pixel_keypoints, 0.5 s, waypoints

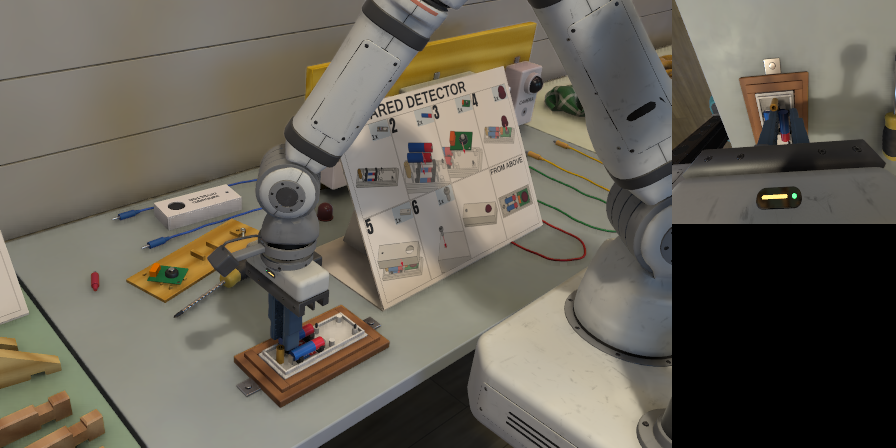R -67 143 888, -6 86 51, -65 -42 63, 16. Base. Camera 631, 6 -86 -51

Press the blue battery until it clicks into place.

R450540495 B500500500
